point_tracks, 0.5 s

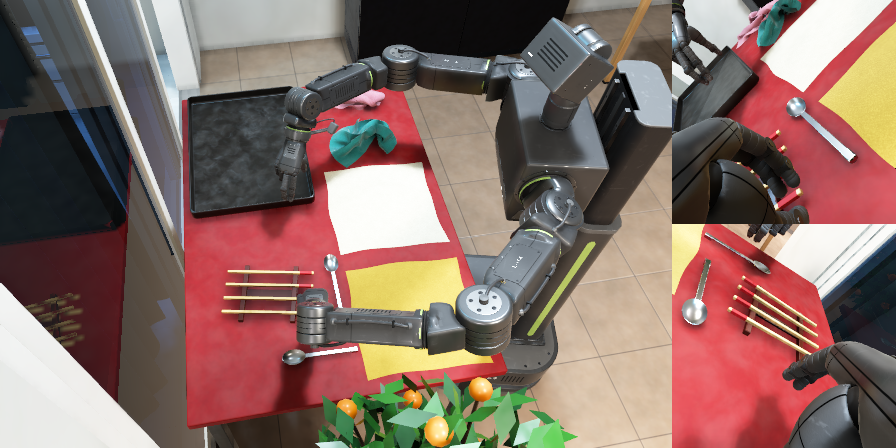R -99 -102 1369, 0 59 81, -35 75 -55, 81, tips 13 -11 103, 20 89 104, 5 90 105, -8 34 55, -18 32 50. L -33 201 1180, -1 59 81, 8 81 -58, 15, tips 13 -27 103, 20 -54 104, 5 -55 104, -9 -34 54, -18 -33 49. Base. Camera 1161, 1 -59 -81
0: (292.5, 148.6, 1.272)
1: (303.0, 168.1, 1.397)
2: (287.2, 196.8, 1.341)
3: (0.013, -0.011, 0.103)
4: (0.020, 0.089, 0.104)
5: (0.005, 0.090, 0.105)
6: (-0.008, 0.034, 0.055)
7: (-0.018, 0.032, 0.050)
10: (318.6, 288.8, 1.083)
11: (320.1, 323.3, 1.170)
12: (319.2, 308.8, 1.190)
13: (0.013, -0.027, 0.103)
14: (0.020, -0.054, 0.104)
15: (0.005, -0.055, 0.104)
16: (-0.009, -0.034, 0.054)
17: (-0.018, -0.033, 0.049)
base: (0.000, 0.000, 0.000)

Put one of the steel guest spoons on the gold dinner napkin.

3: (0.013, -0.010, 0.103)
6: (-0.009, 0.034, 0.056)
10: (317.0, 317.4, 1.090)
11: (319.1, 351.7, 1.175)
12: (316.7, 332.8, 1.200)
13: (0.012, -0.021, 0.104)
14: (0.020, -0.058, 0.105)
15: (0.005, -0.058, 0.105)
16: (-0.009, -0.034, 0.055)
17: (-0.018, -0.033, 0.050)
